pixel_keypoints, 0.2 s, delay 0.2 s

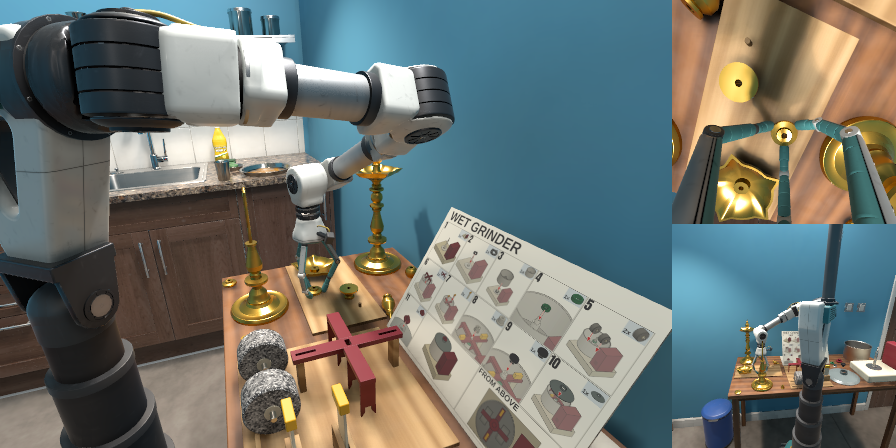R -57 172 951, 5 94 35, -99 10 -13, 35, tips 0 -23 199, 21 13 199, -20 12 199. Base. Camera 509, -5 -94 -35

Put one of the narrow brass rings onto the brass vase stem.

R474530498485591498469594500t500516495i480486492m520488493 B500500500
